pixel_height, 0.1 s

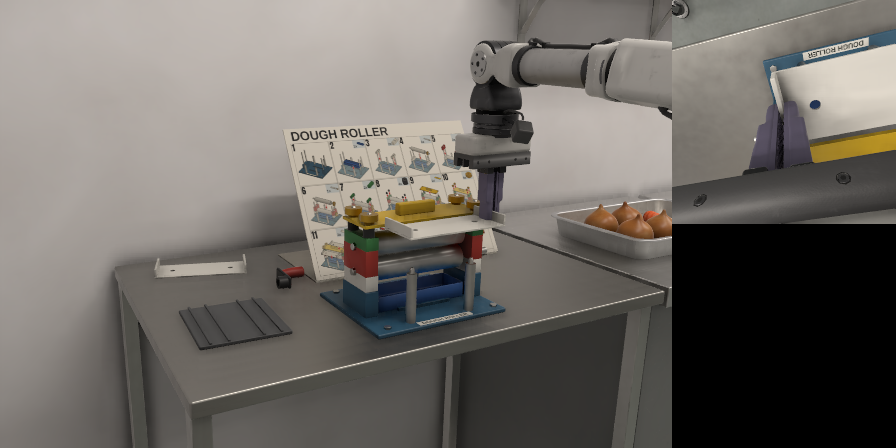R 239 232 979, 0 100 0, -89 0 -45, 3. Base. Camera 400, 0 25 97, 100 0 0

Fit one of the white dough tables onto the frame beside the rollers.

R486229136500500500497 B500500500
